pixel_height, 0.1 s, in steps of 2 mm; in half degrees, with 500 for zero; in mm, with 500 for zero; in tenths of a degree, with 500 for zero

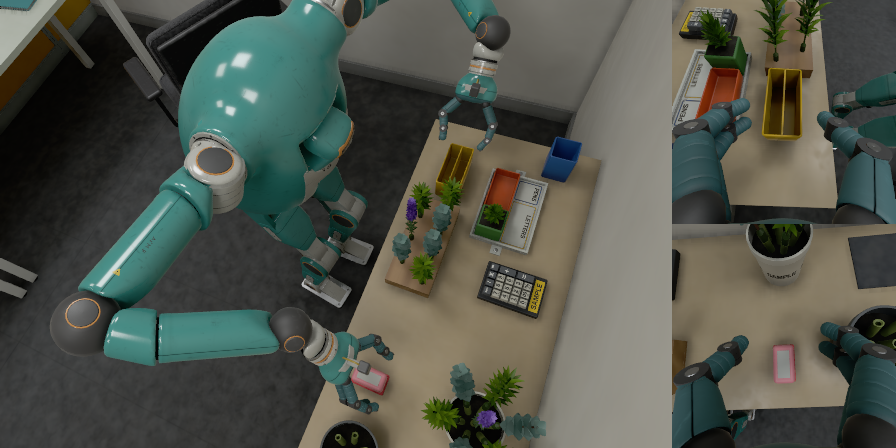R -55 932 115, 55 80 -24, -41 0 -91, 80, tips 0 -49 145, 12 48 146, -12 48 146. L 165 945 655, -28 69 -66, -92 1 40, 74, tips 0 46 146, 12 -45 147, -12 -45 147. Base. Camera 1854, -13 89 43, 99 14 0

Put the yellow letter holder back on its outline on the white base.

R377378461500500500501t500500500i500500500m500500500 L460145446500500500499t500500500i500501500m500501500 B500500500
